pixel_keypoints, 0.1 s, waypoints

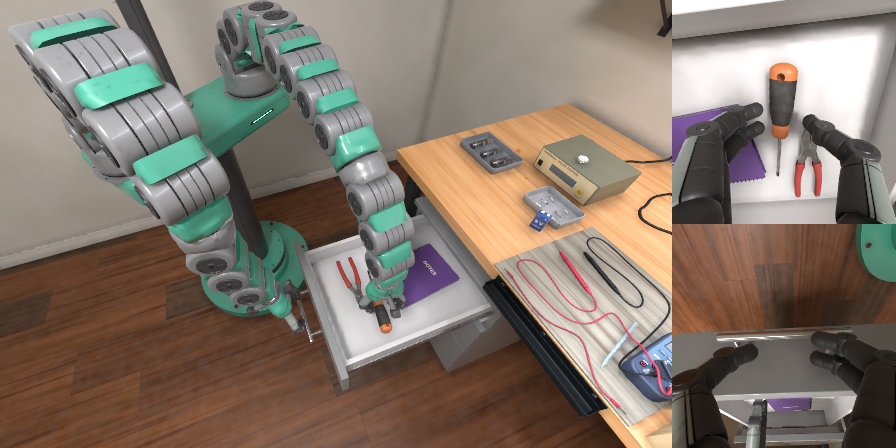R -101 237 830, 36 50 79, -35 -72 61, 53, tips 0 -35 133, 12 34 134, -12 34 134. L 123 227 832, 4 64 77, -98 18 -10, 42, tips 0 29 145, 12 -31 147, -12 -29 147. Camera 841, -4 -64 -77

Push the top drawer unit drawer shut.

R440608500466648497459609503t500500500i500500500m500500500 L548582466532619469558611471t500504500i500496500m500496500
